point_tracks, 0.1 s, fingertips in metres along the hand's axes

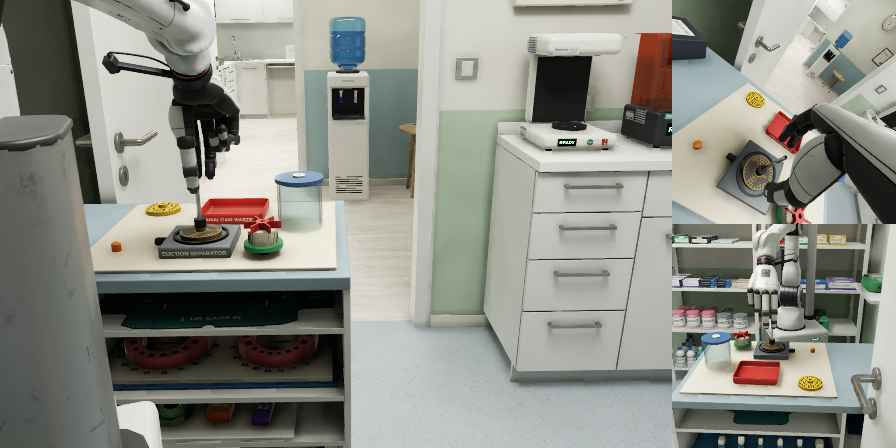R -252 -90 1052, 2 95 31, -4 -31 95, 80, tips 21 16 177, 34 117 178, 9 117 178, -14 57 94, -30 55 85. Base. Camera 397, -1 -95 -32
0: (191.3, 107.6, 1.015)
1: (192.0, 180.4, 1.005)
2: (202.3, 168.0, 1.100)
3 thumb: (0.021, 0.016, 0.177)
4 index: (0.034, 0.117, 0.178)
5 middle: (0.009, 0.117, 0.178)
6 ring: (-0.014, 0.057, 0.094)
7 little: (-0.030, 0.055, 0.085)
base: (0.000, 0.000, 0.000)

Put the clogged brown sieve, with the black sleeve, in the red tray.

0: (191.9, 124.9, 1.025)
1: (192.1, 197.3, 1.016)
2: (202.3, 183.2, 1.111)
4 index: (0.034, 0.116, 0.178)
